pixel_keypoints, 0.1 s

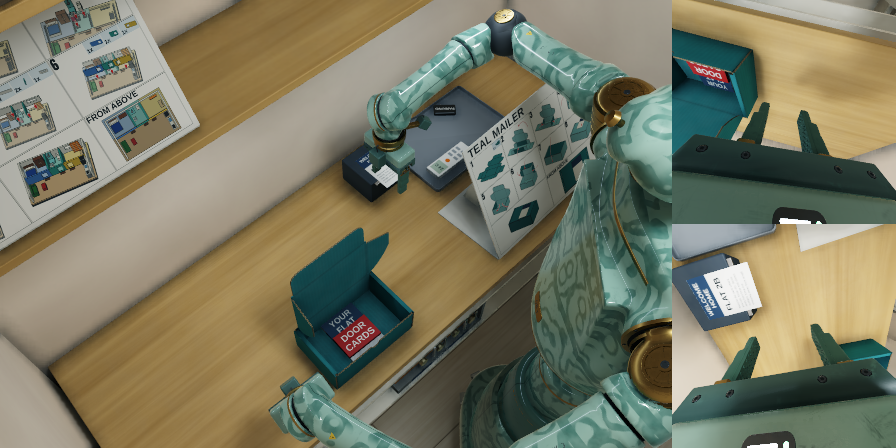R 120 -105 1505, 7 57 82, 65 60 -47, 72. L -75 328 1284, -15 12 98, -80 58 -19, 40. Base. Camera 1365, -5 -56 -83

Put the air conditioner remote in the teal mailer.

R557350530542387528570420529 L466767500 B500500500
